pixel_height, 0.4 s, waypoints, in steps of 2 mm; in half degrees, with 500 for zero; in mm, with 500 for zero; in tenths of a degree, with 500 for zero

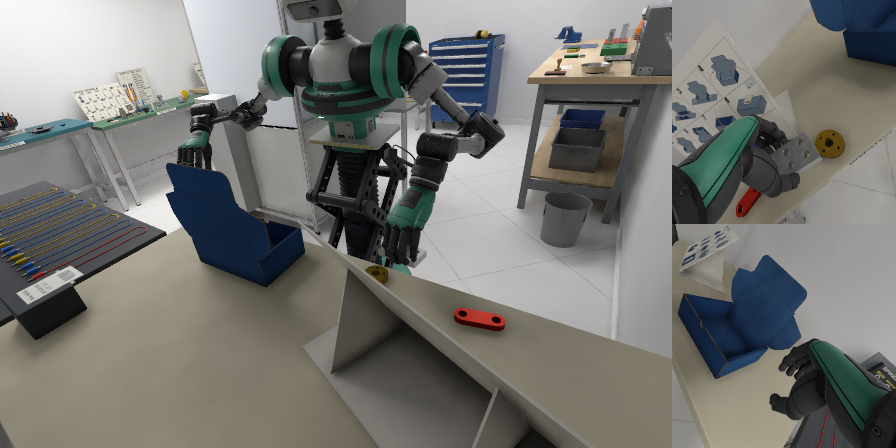R -433 359 955, -1 94 -33, -5 -33 -94, 36, tips 15 21 124, 21 72 125, 4 73 125, -13 73 121, -28 75 109. L 93 438 602, 1 100 0, 69 -1 72, 42, tips 16 -17 125, 21 -74 125, 4 -74 126, -12 -74 121, -28 -70 109. Base. Camera 1333, -6 51 86, 99 11 0

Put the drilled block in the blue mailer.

R203174487500500500501t500501500i500500500m500500500r500500500l500499500 L353226461500554500485t502471493i499516496m500510497r500503499l500500500 B500500500
